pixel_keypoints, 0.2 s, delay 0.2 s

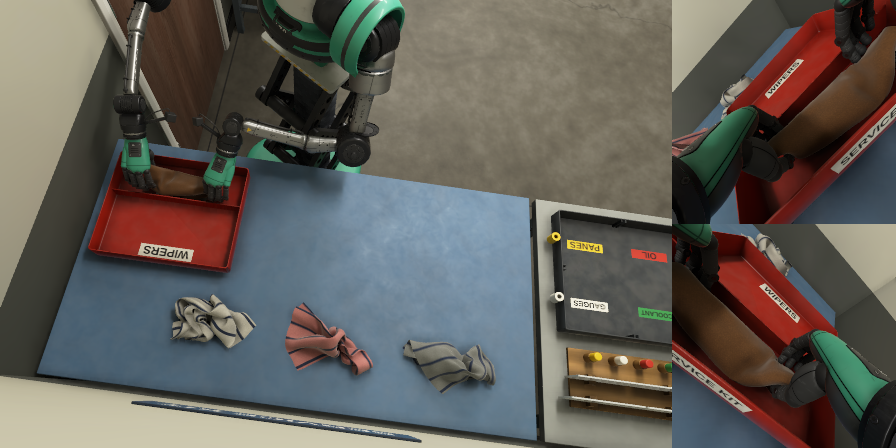R -539 -135 1328, -7 45 89, 5 89 -45, 32, tips 15 23 125, 21 70 126, 4 71 126, -12 71 122, -27 74 110. L -351 -102 1340, -12 45 88, 38 -80 46, 15, tips 16 -34 122, 21 -63 124, 4 -65 124, -13 -64 122, -27 -65 109. Base. Camera 2083, 7 -36 -93

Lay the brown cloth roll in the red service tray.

R304393500318417501315442498t500499500i500501500m500501500r500501500l500501500 L376413500386437503376458496t499512502i500491501m500493501r500492500l500491500 B500500500
